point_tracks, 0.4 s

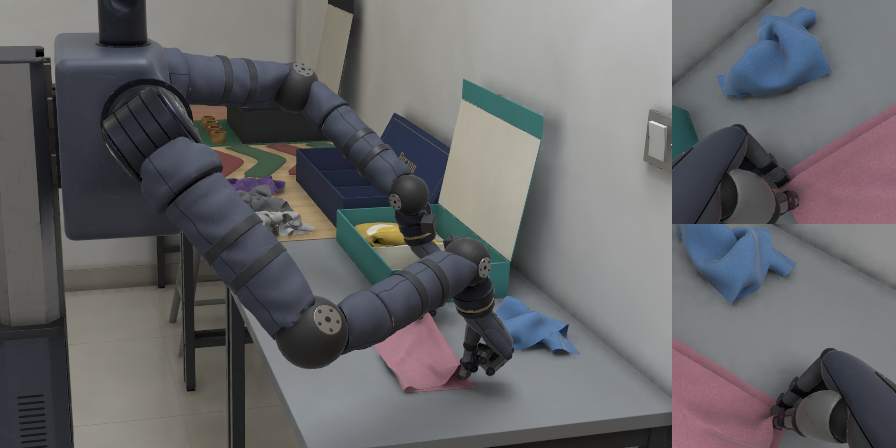R 210 237 1662, -40 82 42, 91 28 31, 0, tips 11 44 125, 19 50 125, 6 45 63, -10 43 56, -22 42 51. L 162 164 1887, -35 93 13, -92 -30 -26, 0, tips 14 -40 125, 17 -53 126, 7 -45 62, -10 -43 56, -22 -42 51. Base. Camera 1556, 2 -95 -31
0: (499.7, 312.1, 1.612)
1: (459.9, 368.9, 1.659)
2: (470.7, 371.8, 1.665)
3: (0.011, 0.044, 0.125)
4: (0.019, 0.050, 0.125)
5: (0.006, 0.045, 0.063)
6: (-0.010, 0.043, 0.056)
7: (-0.022, 0.042, 0.051)
10: (447.0, 252.0, 1.871)
11: (418.5, 311.2, 1.884)
12: (428.3, 314.3, 1.889)
13: (0.014, -0.040, 0.125)
14: (0.017, -0.053, 0.126)
15: (0.007, -0.045, 0.062)
16: (-0.010, -0.043, 0.056)
17: (-0.022, -0.042, 0.051)
base: (0.000, 0.000, 0.000)

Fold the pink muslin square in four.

0: (502.9, 312.1, 1.613)
1: (462.9, 368.9, 1.660)
2: (474.0, 371.9, 1.666)
3: (0.016, 0.063, 0.118)
4: (0.020, 0.033, 0.117)
5: (0.006, 0.044, 0.063)
6: (-0.010, 0.043, 0.055)
7: (-0.021, 0.041, 0.051)
10: (449.2, 251.9, 1.871)
11: (420.6, 311.0, 1.884)
12: (430.4, 314.1, 1.890)
13: (0.017, -0.057, 0.119)
14: (0.020, -0.036, 0.119)
17: (-0.021, -0.041, 0.051)
